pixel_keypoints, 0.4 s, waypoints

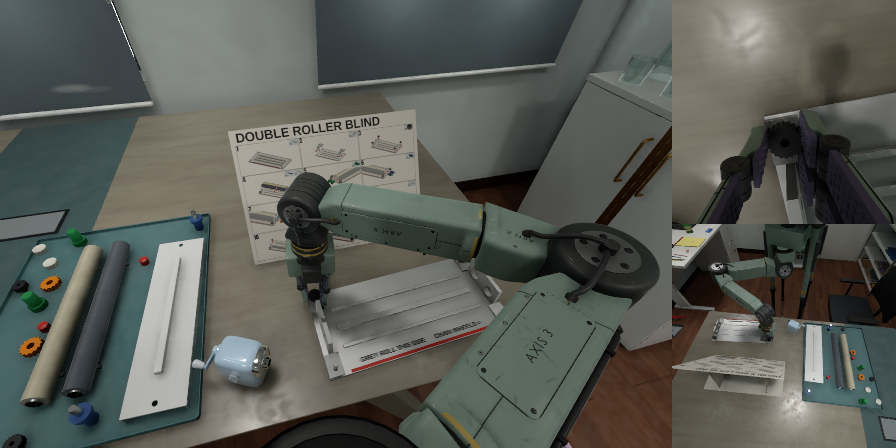R -45 141 659, 0 71 70, 99 -7 7, 23. Base. Head 2 45. Camera 1348, 0 -71 -70

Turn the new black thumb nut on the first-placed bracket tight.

R475545500468615479488588520 B500500500 E501500
